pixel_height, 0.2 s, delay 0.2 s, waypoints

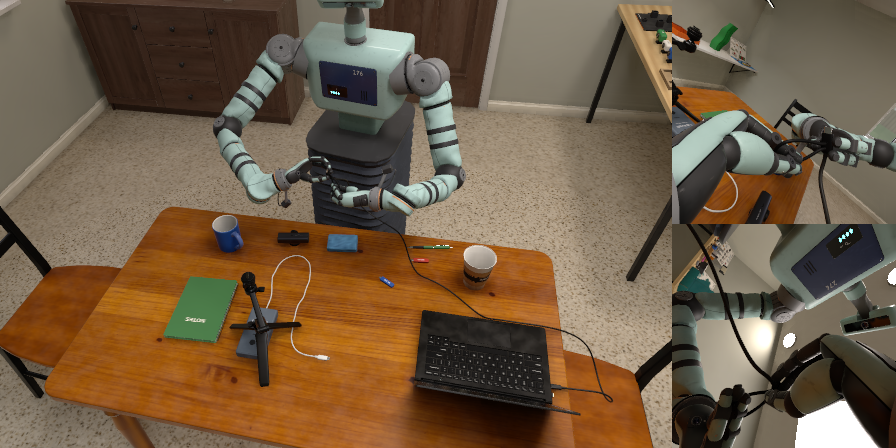R -57 860 1096, 88 -9 -47, 38 -46 80, 8, tips 13 28 104, 18 48 105, 3 50 105. L -40 891 1069, -60 17 78, 79 0 61, 0, tips 14 -35 106, 21 -39 105, 4 -36 104. Base. Camera 1151, -3 69 72, 100 4 0

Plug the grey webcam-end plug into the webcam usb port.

R326172291500500500492t501512496i499492497m500495498 L333187259500500500501t501481493i496511495m500502499 B500499500
